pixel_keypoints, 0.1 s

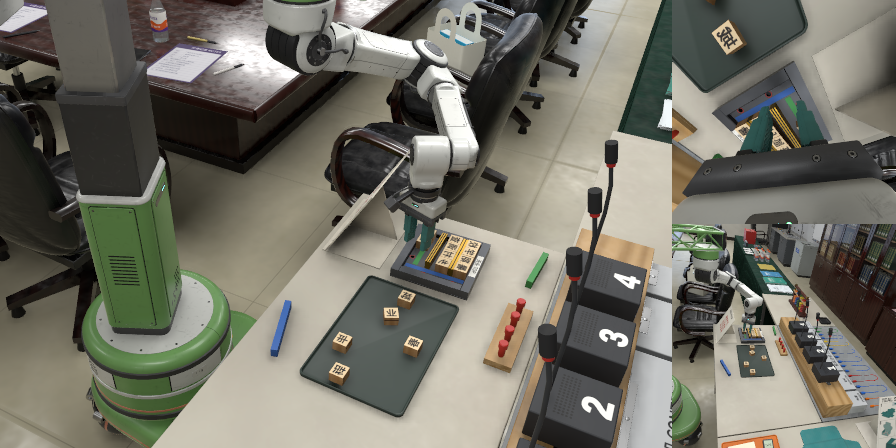R 184 35 1527, -3 79 61, -71 -45 55, 35. Base. Camera 1042, 3 -80 -61

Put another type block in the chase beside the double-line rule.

R578481467580559464564535473 B500500500
